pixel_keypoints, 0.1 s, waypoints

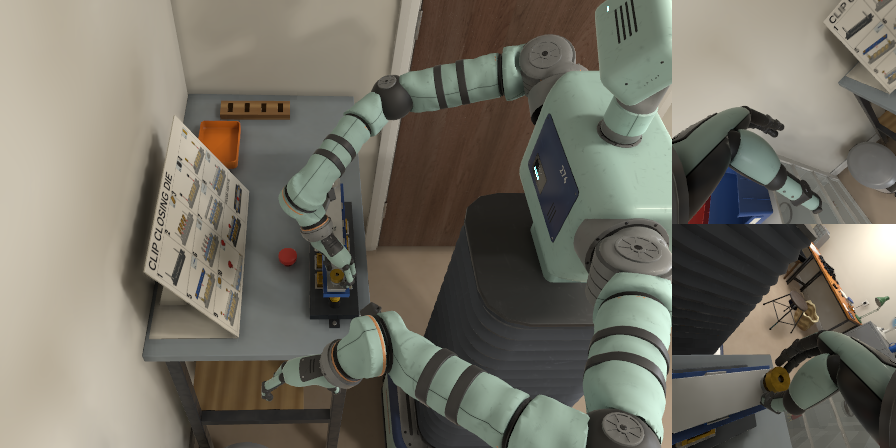R 2 105 1259, -5 61 79, 70 59 -41, 35, tips 13 16 104, 20 64 105, 6 63 105. L -50 251 908, -5 61 79, 100 1 6, 81, tips 13 10 103, 18 -89 104, 3 -90 105. Base. Camera 1195, 5 -61 -79

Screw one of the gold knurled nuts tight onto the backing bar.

R504524499491564498509583501t500500500m499500500 L466694500499746500433747500 B500500500
